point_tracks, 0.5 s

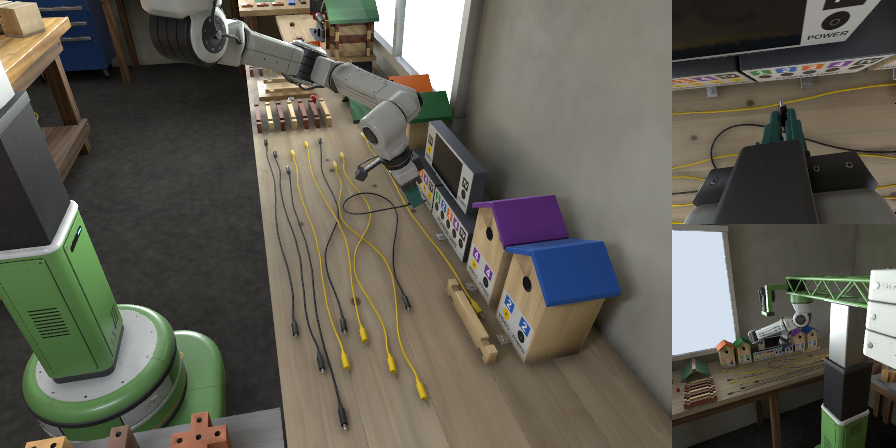R 189 -60 1119, 41 66 63, 27 57 -77, 11. Base. Camera 712, 0 -80 -60
0: (397.3, 161.0, 1.043)
1: (411.2, 194.7, 1.131)
2: (416.4, 201.4, 1.107)
base: (0.000, 0.000, 0.000)

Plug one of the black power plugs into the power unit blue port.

0: (406.1, 176.9, 1.067)
1: (421.1, 210.5, 1.148)
2: (423.9, 215.1, 1.132)
